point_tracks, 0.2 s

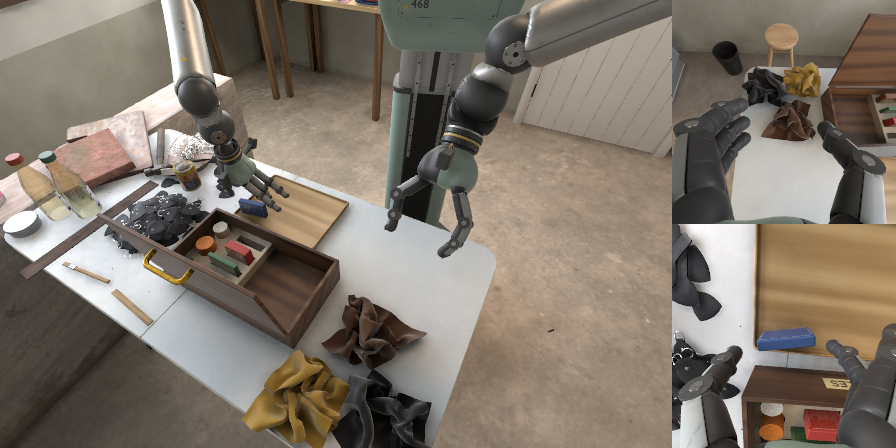R -235 -75 961, 9 57 82, 94 23 -26, 98, tips 0 -59 145, 23 103 129, 0 57 147, -23 102 130. L 136 17 584, -38 92 14, -82 -40 41, 79, tips 0 49 145, 23 -48 146, 0 -47 147, -23 -48 146. Base. Camera 729, -4 -67 -74
0: (233.0, 163.5, 0.863)
1: (228.6, 190.6, 0.977)
2: (267.1, 199.6, 0.946)
3: (0.000, -0.059, 0.145)
4: (0.023, 0.103, 0.129)
5: (0.000, 0.057, 0.147)
6: (-0.023, 0.102, 0.130)
10: (449.7, 164.2, 0.567)
11: (391.7, 221.3, 0.604)
12: (447.4, 246.3, 0.564)
13: (0.000, 0.049, 0.145)
14: (0.023, -0.048, 0.146)
15: (0.000, -0.047, 0.147)
16: (-0.023, -0.048, 0.146)
base: (0.000, 0.000, 0.000)

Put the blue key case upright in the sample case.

0: (235.2, 166.5, 0.869)
1: (230.3, 193.3, 0.983)
2: (269.1, 201.9, 0.952)
4: (0.023, 0.102, 0.129)
6: (-0.023, 0.103, 0.129)
10: (449.6, 164.3, 0.567)
11: (391.6, 221.3, 0.604)
12: (447.3, 246.5, 0.564)
14: (0.023, -0.047, 0.147)
15: (0.000, -0.048, 0.147)
